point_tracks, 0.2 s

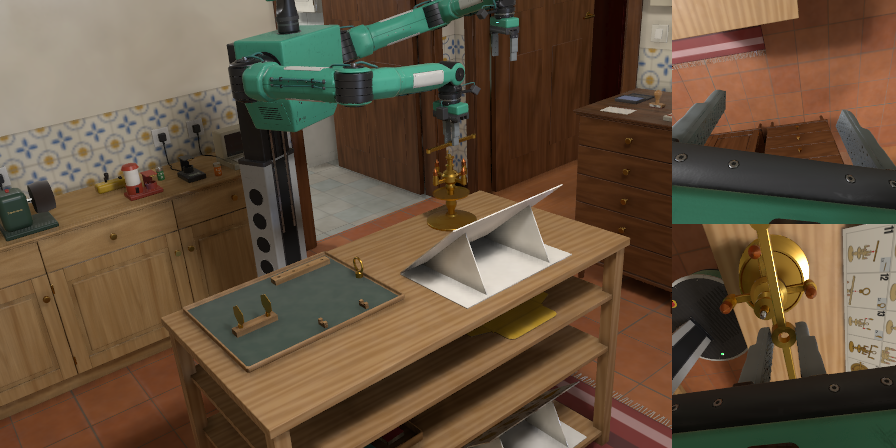R 359 -260 2052, 10 91 40, 56 28 -78, 23. L 562 -566 2206, 10 91 40, -28 -36 89, 110. Base. Camera 902, -10 -91 -40
0: (449.2, 101.6, 2.004)
1: (445.8, 138.3, 2.069)
2: (455.4, 140.8, 2.035)
10: (503.2, 16.4, 2.158)
11: (493.5, 51.1, 2.264)
12: (513.1, 56.3, 2.148)
base: (0.000, 0.000, 0.000)

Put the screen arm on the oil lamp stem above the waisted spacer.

0: (448.8, 101.5, 2.010)
1: (447.8, 138.8, 2.065)
2: (452.3, 139.9, 2.050)
10: (503.3, 16.5, 2.158)
11: (493.6, 51.1, 2.264)
12: (513.2, 56.4, 2.149)
